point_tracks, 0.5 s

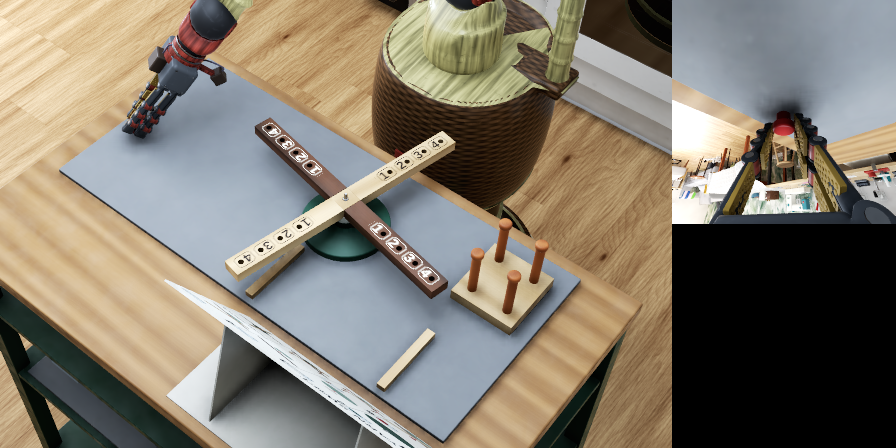R -375 -198 2023, -59 59 55, 17 76 -63, 30. Camera 2346, 0 -64 -77
0: (167.8, 75.3, 1.957)
1: (135.2, 108.8, 2.039)
2: (136.7, 127.2, 2.007)

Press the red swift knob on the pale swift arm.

0: (206.0, 70.2, 1.894)
1: (170.2, 109.4, 1.969)
2: (174.4, 124.9, 1.943)
